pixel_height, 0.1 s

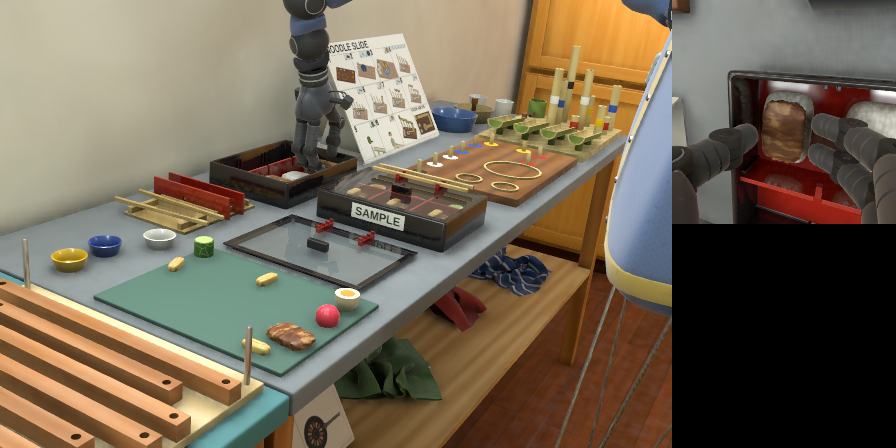R 9 463 1656, 17 95 25, -51 30 -80, 47, tips 0 -35 176, 15 34 178, -15 34 178. Camera 520, 3 35 94, 100 -8 0

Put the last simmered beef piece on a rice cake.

R321148073498500501501t500499500i500500500m500500500
